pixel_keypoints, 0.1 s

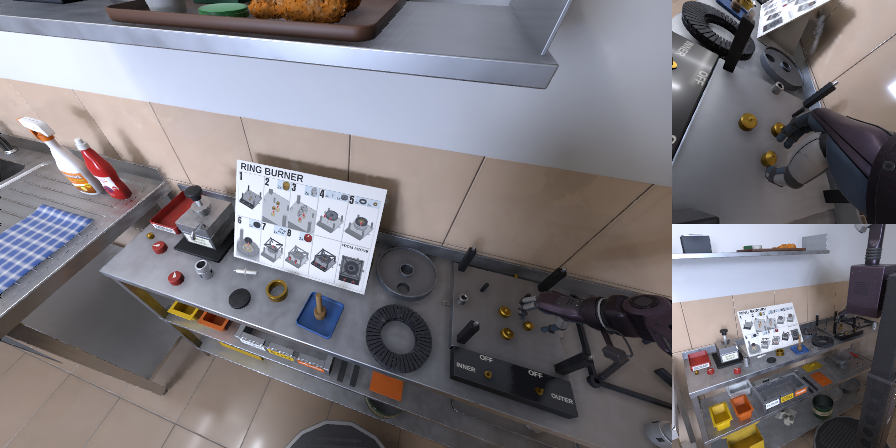R 474 232 627, 1 67 74, -67 -55 50, 35, tips 13 16 104, 20 63 105, 5 63 105, -8 34 56, -18 33 50. Base. Camera 681, 0 -67 -74

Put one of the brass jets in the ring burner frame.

R720615531704662523678635528t500500500i500500500m500501500r500500500l500500500
